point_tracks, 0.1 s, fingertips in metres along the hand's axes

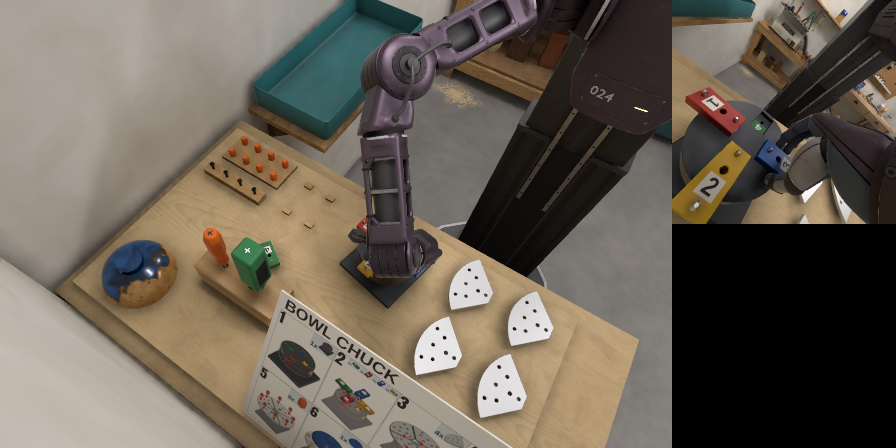R 140 69 834, -2 51 86, 69 -61 38, 34, tips 13 15 105, 20 62 105, 6 61 105, -9 36 47, -18 35 43. Base. Camera 854, 2 -51 -86
0: (419.8, 227.7, 0.731)
1: (399.2, 268.2, 0.824)
2: (417.0, 250.0, 0.844)
3 thumb: (0.013, 0.015, 0.105)
4 index: (0.020, 0.062, 0.105)
5 middle: (0.006, 0.061, 0.105)
6 ring: (-0.009, 0.036, 0.047)
7 little: (-0.018, 0.035, 0.043)
base: (0.000, 0.000, 0.000)

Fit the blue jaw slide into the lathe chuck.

0: (420.2, 227.4, 0.730)
1: (399.4, 268.1, 0.823)
2: (417.6, 249.5, 0.843)
5 middle: (0.006, 0.062, 0.105)
6 ring: (-0.009, 0.035, 0.049)
7 little: (-0.018, 0.035, 0.044)
